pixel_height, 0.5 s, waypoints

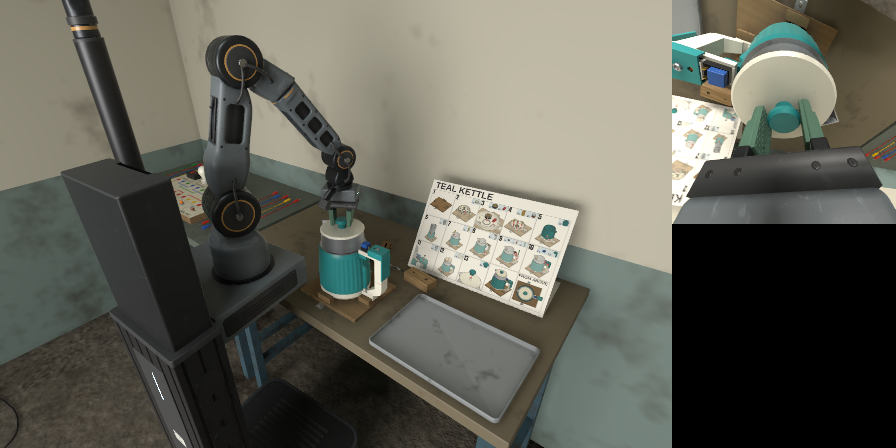R -11 490 938, 0 100 1, -97 0 24, 36. Base. Camera 736, -3 47 88, 100 6 0

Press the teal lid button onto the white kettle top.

R341219245500500500515 B500500500
